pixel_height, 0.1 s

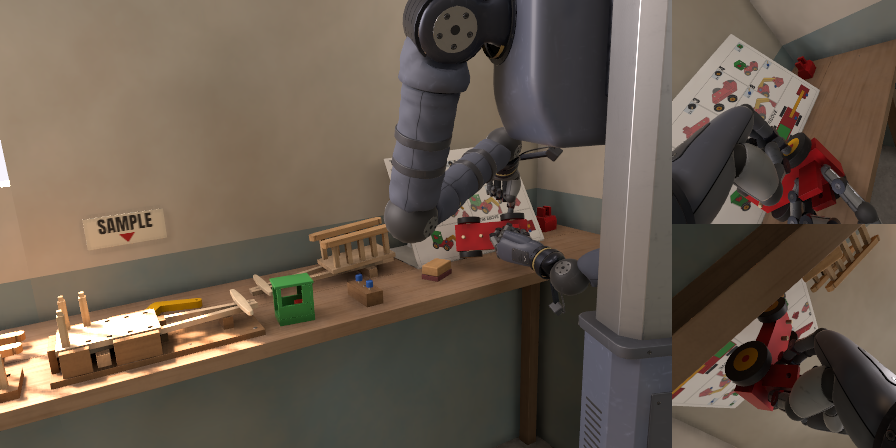R 396 351 1219, 28 -27 92, -95 3 30, 24, tips 15 26 124, 25 64 125, 7 66 126, -10 43 56, -22 42 51. L 397 302 1247, 6 98 17, -30 18 -94, 0, tips 21 -44 80, 15 -59 127, 6 -43 75, -10 -40 66, -22 -39 60. Base. Camera 443, -2 24 97, 100 7 0

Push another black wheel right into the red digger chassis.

R512231094501500500485t502539483i497482493m499479490r500500500l501500500 L509211137499500500500t501499500i500505499m500500500r500500500l500500501 B500500500
